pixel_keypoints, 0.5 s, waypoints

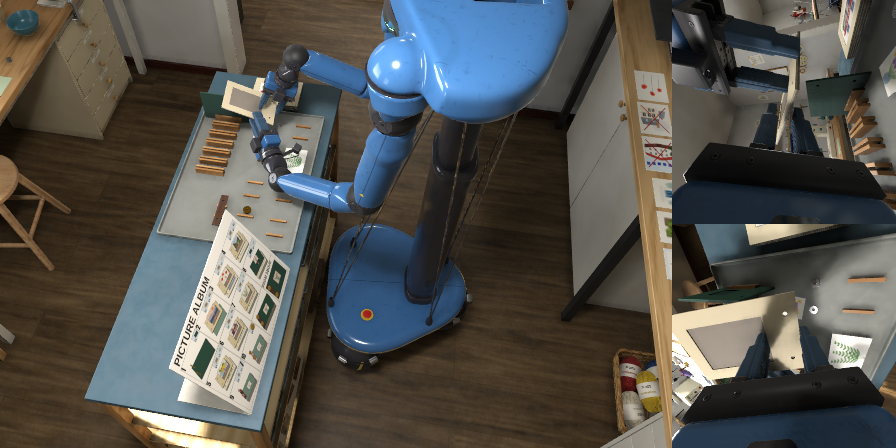R -207 -366 1862, -42 47 78, 91 28 32, 43. L -245 -323 1827, -37 -87 33, -41 48 78, 22. Base. Camera 1510, 1 -54 -84

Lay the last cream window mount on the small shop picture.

R448281506427314507443323505 L437425480421383482425371482
